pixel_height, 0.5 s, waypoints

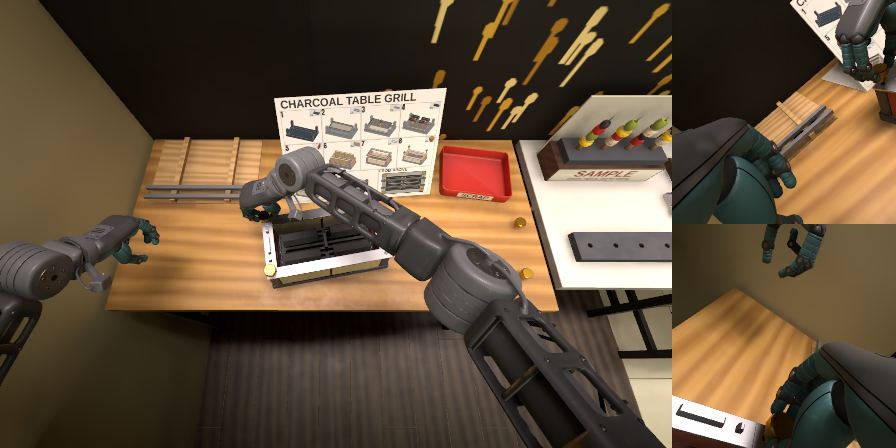R -177 685 325, -3 100 0, -100 -3 7, 21, tips 14 28 124, 24 63 125, 6 64 125, -10 43 56. L -408 631 221, 0 100 0, -17 0 -99, 24, tips 15 -27 124, 24 -67 125, 6 -66 125, -10 -40 66. Base. Head 1 66. Camera 824, 0 91 40, 100 0 0

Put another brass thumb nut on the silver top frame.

R263215135500500500485t502512497i499494498m500494498r500500500 L145248193t500499500m500500500r500500500 B500500500 E500500
